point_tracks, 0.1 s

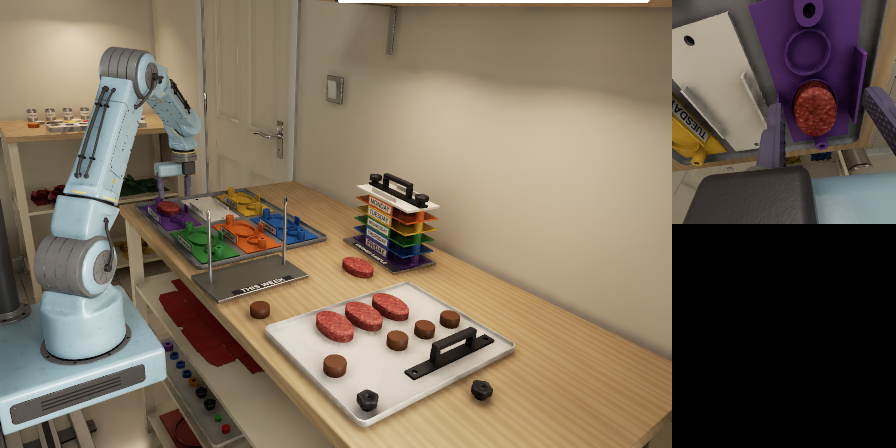R -433 -95 1454, -6 93 35, -81 16 -57, 63. Base. Camera 546, 6 -93 -36
0: (182.8, 148.9, 1.412)
1: (198.4, 188.3, 1.478)
2: (170.2, 191.8, 1.431)
base: (0.000, 0.000, 0.000)

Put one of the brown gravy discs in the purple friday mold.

0: (188.8, 147.2, 1.366)
1: (204.6, 188.0, 1.431)
2: (175.7, 191.5, 1.384)
